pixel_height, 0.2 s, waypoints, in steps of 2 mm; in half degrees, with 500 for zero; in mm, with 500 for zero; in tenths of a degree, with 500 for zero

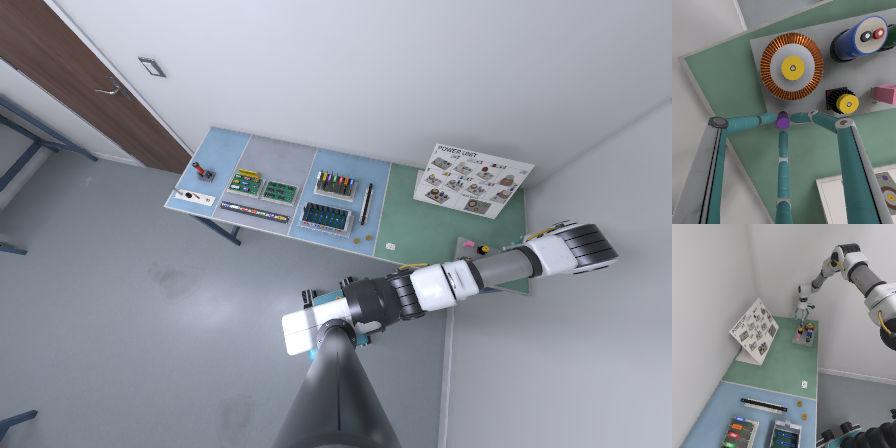R 782 1019 247, 0 100 0, -47 0 88, 26, tips 0 -20 199, 16 9 199, -18 9 199. Base. Camera 1928, -1 93 36, 100 1 0

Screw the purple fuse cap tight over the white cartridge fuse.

R506252454500430500501t500501500i501500500m500500500 B500500500
